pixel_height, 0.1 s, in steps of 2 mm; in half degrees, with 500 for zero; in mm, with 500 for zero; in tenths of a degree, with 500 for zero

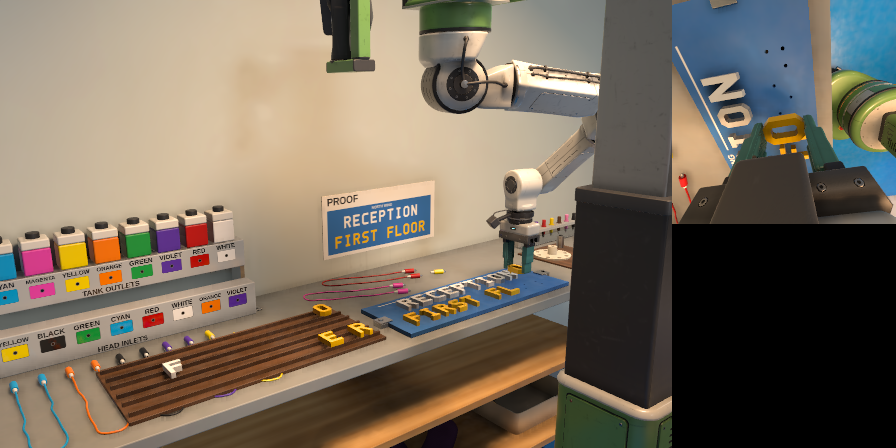R 476 481 1508, 0 100 0, 56 0 -83, 49. Base. Camera 1406, -1 23 97, 100 2 0

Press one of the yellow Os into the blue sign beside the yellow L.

R519271453500500500490 B500500500
